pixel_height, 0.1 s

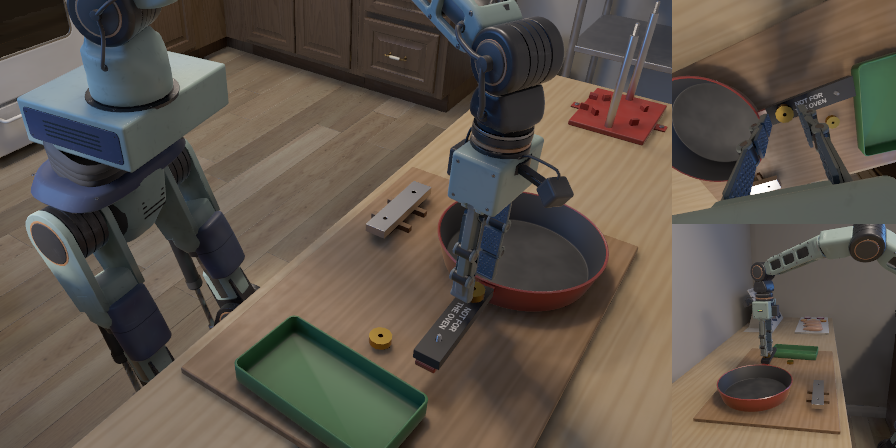R 178 532 615, 0 100 0, -65 0 -76, 45. Camera 642, 1 60 80, 100 -1 0

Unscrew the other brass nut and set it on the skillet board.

R473280099500500500500
